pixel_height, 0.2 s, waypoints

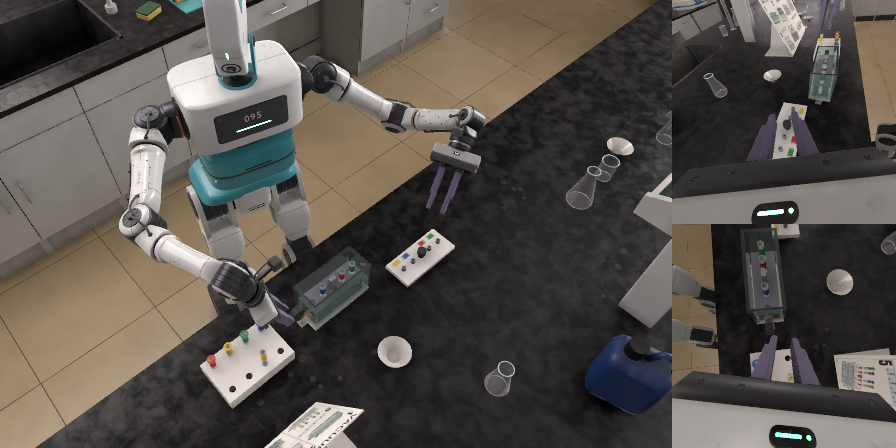R -112 1193 652, 36 91 20, 47 0 -88, 26. L 286 1169 974, -36 57 -74, -90 0 44, 28. Base. Camera 1357, 1 79 62, 100 -1 0

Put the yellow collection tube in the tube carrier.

R273325163492508515500 B500500500
